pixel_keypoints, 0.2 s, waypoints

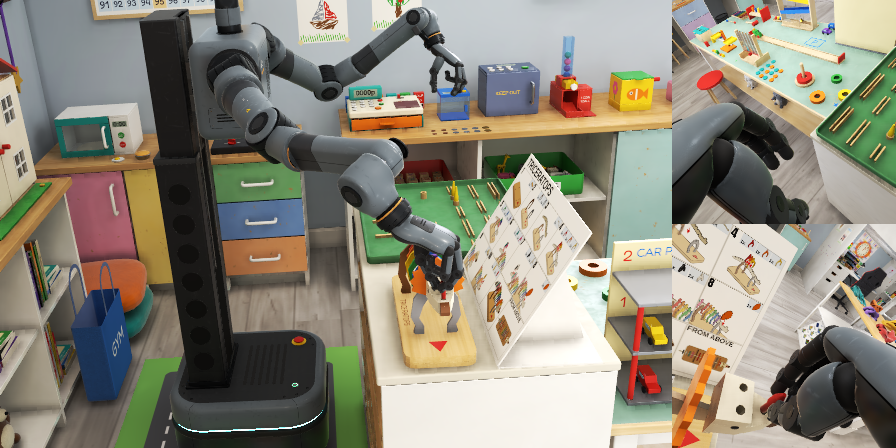R 181 100 1300, 16 91 39, 93 -1 -36, 1, tips 18 38 124, 25 60 125, 6 50 122, -14 42 57. L 325 -403 2264, -16 97 16, -93 -21 31, 42, tips 17 -17 124, 26 -76 125, 6 -76 124, -13 -40 66. Base. Camera 814, -6 -91 -40

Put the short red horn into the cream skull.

R596494501598587500608587502t503510497i499490496m500500500r500500500 L614238500598296499616301501t500500500i501500500m500500500r500500500 B500500500
